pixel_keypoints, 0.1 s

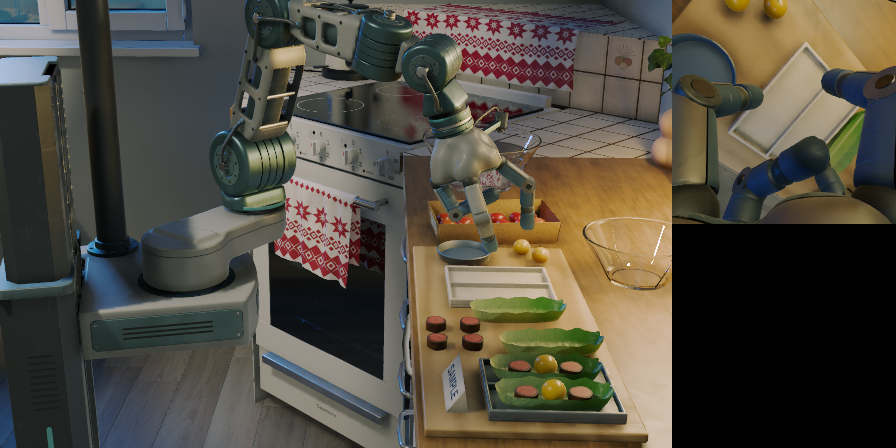R 221 11 1395, 34 90 29, -7 33 -94, 58, tips 0 -39 157, 58 0 157, 0 39 158, 23 0 98. Base. Camera 566, 0 -94 -33

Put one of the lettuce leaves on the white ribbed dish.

R631410471653510475659540470i500500500m500501500r500500500 B500500500
